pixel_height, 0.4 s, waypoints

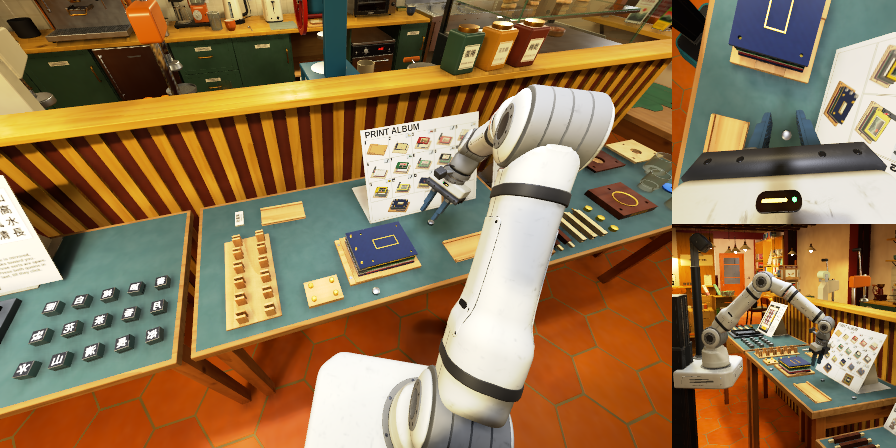R 290 584 558, -32 93 -16, -58 -6 81, 34. Base. Head 9 49. Camera 667, 0 75 66, 100 0 0

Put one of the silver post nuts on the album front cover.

R433209075526432487500 E500500
